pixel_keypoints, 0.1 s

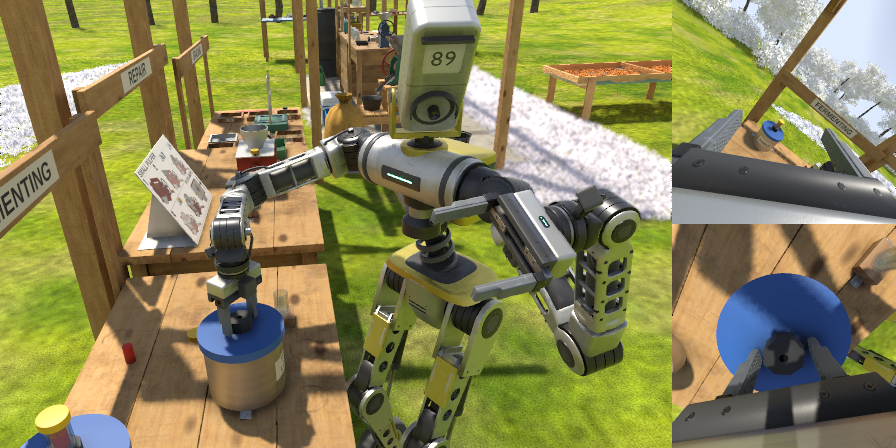R -204 204 1084, 2 90 44, 56 -38 74, 65. L 154 34 630, -96 20 -19, -28 -75 60, 110. Base. Camera 828, -3 -90 -44

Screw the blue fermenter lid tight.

R398570500398661494409624506 B500500500
